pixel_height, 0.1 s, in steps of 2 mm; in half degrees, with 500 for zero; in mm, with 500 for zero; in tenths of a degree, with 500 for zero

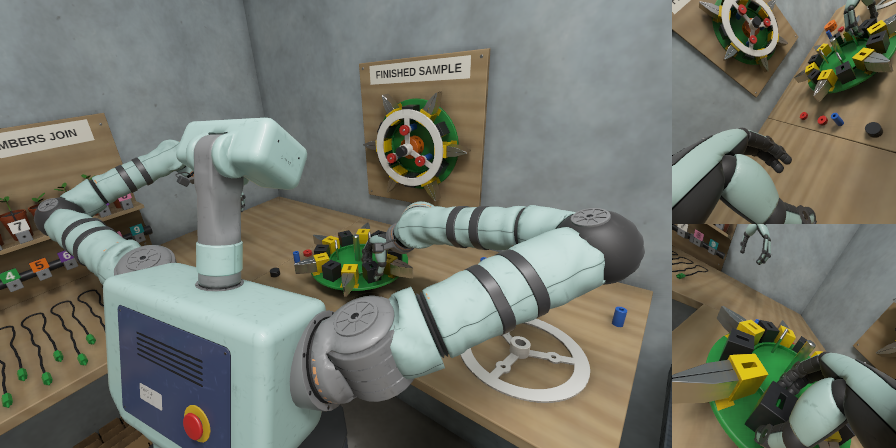R 37 442 710, -29 95 7, -30 -16 94, 36, tips 13 14 105, 21 63 105, 6 62 106. L -345 344 937, 0 100 -1, -90 0 -43, 49, tips 13 -9 104, 20 -70 105, 5 -70 105. Base. Camera 1363, -4 41 91, 99 11 0

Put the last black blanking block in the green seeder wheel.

R371268461500500500509t500497500i500505500m500506500 L228209510500500500499t500500501m500500500 B500500500
